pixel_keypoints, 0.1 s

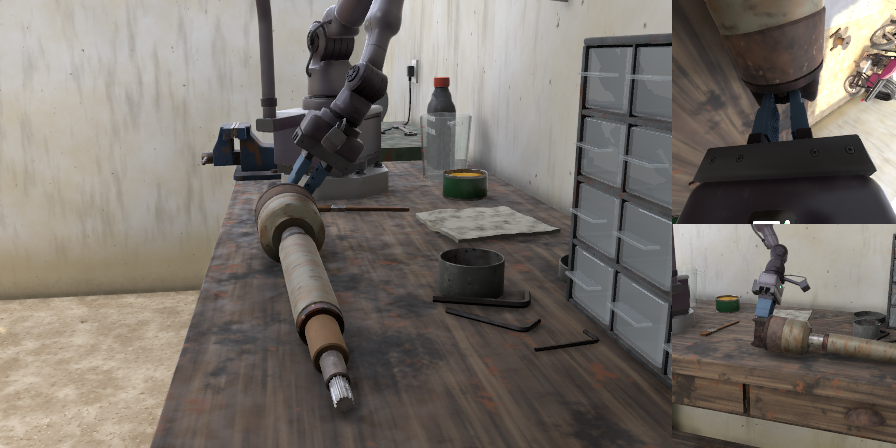R -53 -64 1028, -54 81 20, -83 -48 -30, 17. Camera 1169, -2 -97 -25

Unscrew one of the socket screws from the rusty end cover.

R474320485474436496450432499
